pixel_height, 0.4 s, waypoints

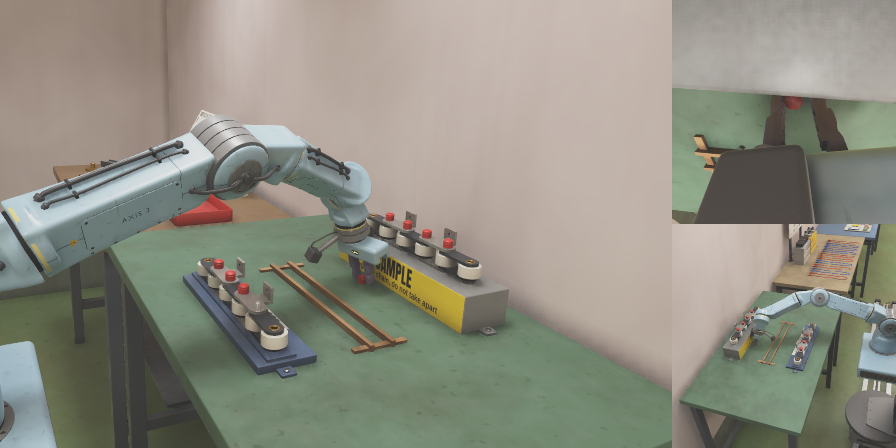R 68 436 1164, 20 96 20, 69 1 -72, 26. Base. Camera 454, 1 28 96, 100 -5 0

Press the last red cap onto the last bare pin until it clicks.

R357272017500500501474 B500500500
